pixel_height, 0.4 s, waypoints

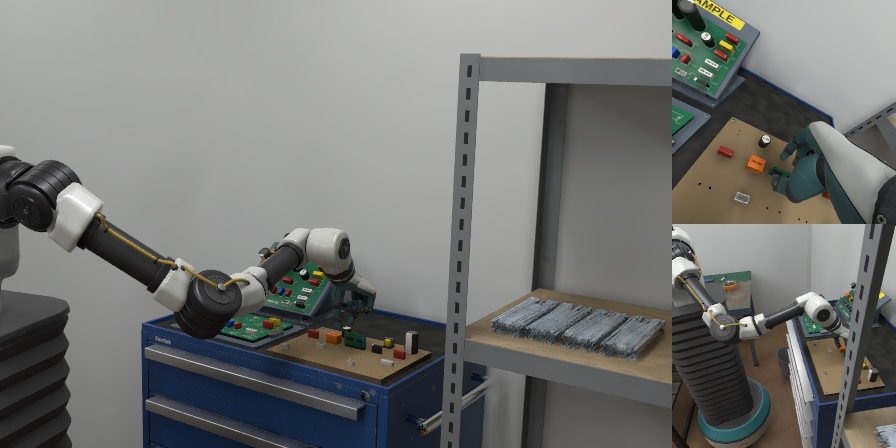R 34 532 1771, -9 99 12, 65 -3 76, 12, tips 15 27 125, 15 66 126, 6 43 74, -10 40 66, -22 40 59. Base. Camera 590, 0 18 98, 100 -3 0

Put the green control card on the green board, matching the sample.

R355326048503501502501t500500500i500499500m500500500r500500499l500500500 B500500500
